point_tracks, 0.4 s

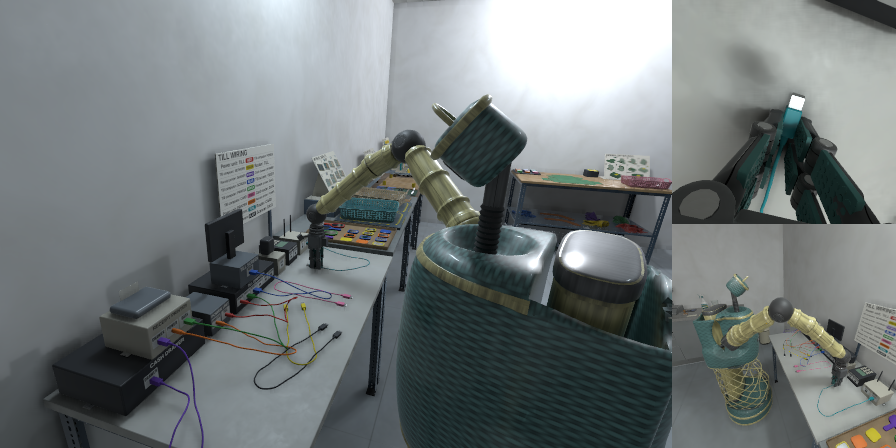R -87 177 1552, -2 95 31, 28 -29 91, 14. Base. Camera 1474, 2 -95 -31
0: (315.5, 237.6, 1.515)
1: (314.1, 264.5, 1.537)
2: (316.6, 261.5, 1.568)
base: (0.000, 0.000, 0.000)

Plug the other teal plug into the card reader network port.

0: (311.8, 226.6, 1.531)
1: (311.0, 252.9, 1.559)
2: (312.5, 251.2, 1.577)
